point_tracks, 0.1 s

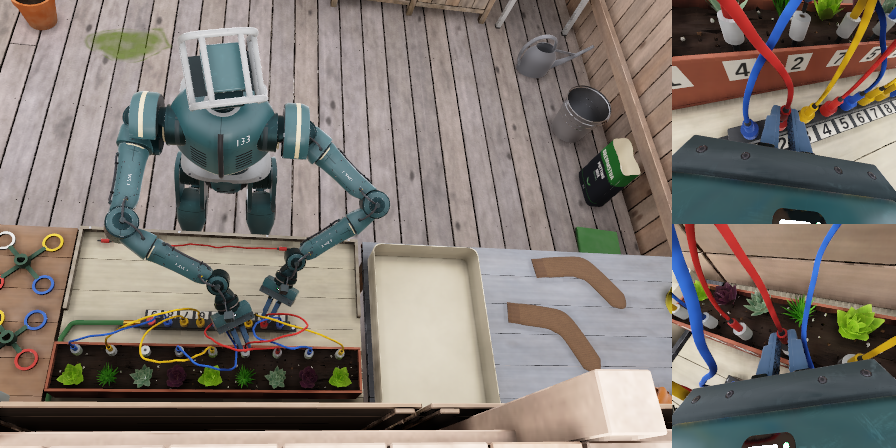R -267 353 1597, 30 91 28, -85 39 -35, 12. L -218 293 1730, -44 88 16, -89 -45 7, 12. Base. Camera 1775, 16 -45 -88
0: (228.5, 308.5, 1.563)
1: (248.1, 341.7, 1.602)
2: (238.0, 346.9, 1.591)
10: (281.8, 283.1, 1.710)
11: (261.2, 313.7, 1.731)
12: (270.2, 318.5, 1.729)
base: (0.000, 0.000, 0.000)

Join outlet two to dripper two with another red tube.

0: (228.4, 309.1, 1.566)
1: (246.0, 343.3, 1.604)
2: (239.8, 346.5, 1.596)
10: (281.6, 283.5, 1.715)
11: (262.6, 314.9, 1.735)
12: (268.2, 317.9, 1.733)
